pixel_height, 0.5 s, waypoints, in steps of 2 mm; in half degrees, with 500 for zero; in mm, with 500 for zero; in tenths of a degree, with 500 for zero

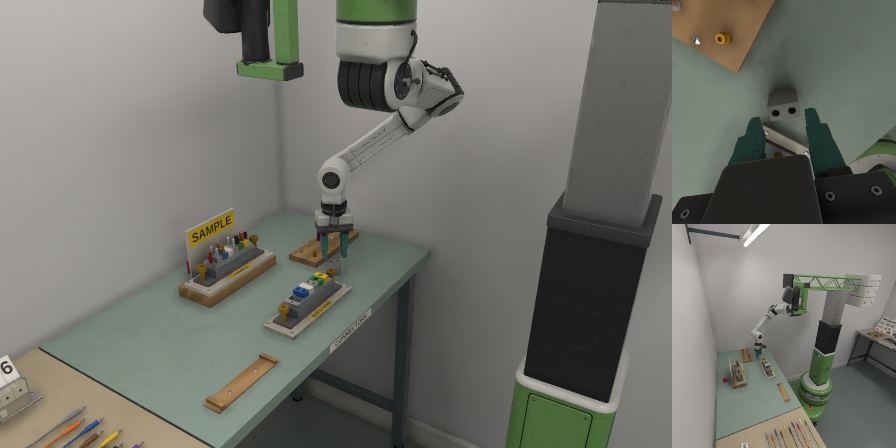R -10 743 1392, 0 100 0, 98 0 19, 42. Base. Camera 1614, 0 43 90, 100 1 0

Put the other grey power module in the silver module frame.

R334261421500501500500 B500500500
